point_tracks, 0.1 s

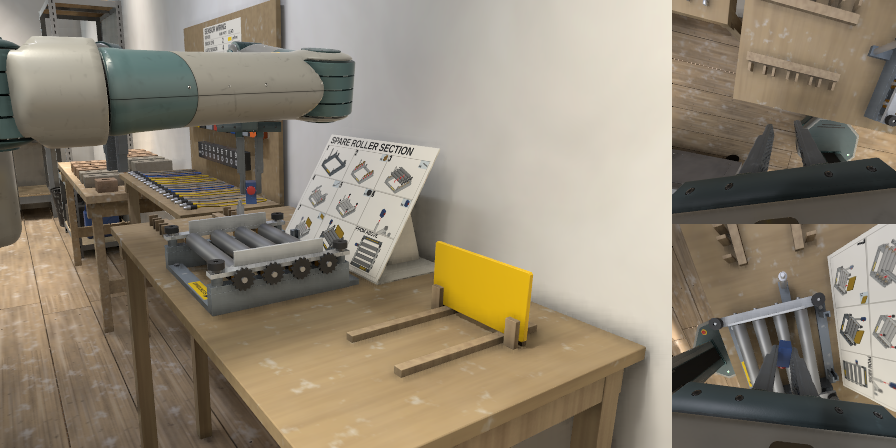R -181 -78 1127, -1 97 23, 98 -3 18, 21. L -545 -143 1320, -1 97 24, 80 15 -58, 38. Base. Camera 375, 1 -97 -24
0: (248.3, 129.3, 1.099)
1: (240.0, 186.7, 1.123)
2: (259.5, 186.3, 1.130)
10: (111.8, 116.4, 1.292)
11: (123.0, 166.5, 1.303)
12: (109.9, 164.6, 1.337)
base: (0.000, 0.000, 0.000)

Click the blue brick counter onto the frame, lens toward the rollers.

0: (242.6, 123.4, 1.163)
1: (238.3, 177.9, 1.188)
2: (251.1, 177.1, 1.198)
10: (111.7, 116.4, 1.291)
11: (123.0, 166.5, 1.303)
12: (109.9, 164.5, 1.337)
